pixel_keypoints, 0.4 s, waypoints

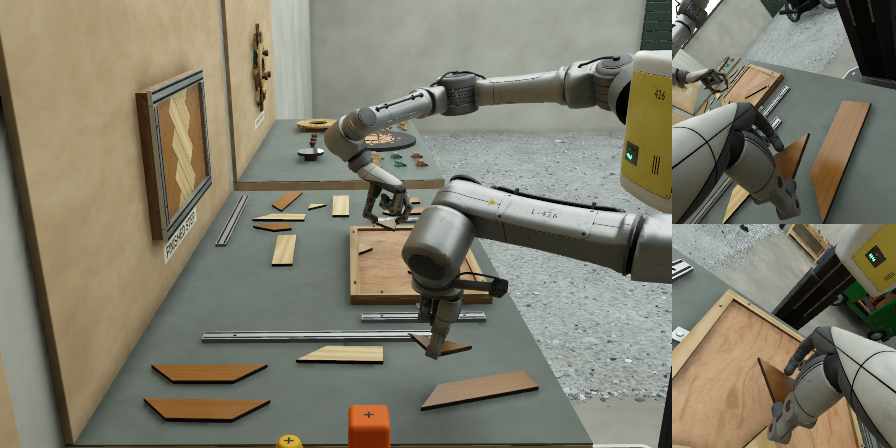R 124 -5 1549, -1 97 23, 97 7 -24, 26, tips 15 20 123, 17 77 124, 7 49 68, -11 46 61. L 159 188 985, -9 93 35, -28 31 -91, 26, tips 15 -21 122, 17 -77 124, 7 -48 68, -11 -46 61. Base. Camera 579, -2 -95 -32

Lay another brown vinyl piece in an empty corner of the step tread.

R565422511557492515567496510t501513497i502488496m500500501r500500500 L612575500600687507602672493t501487497i502512496m500500500r500501501 B500500500
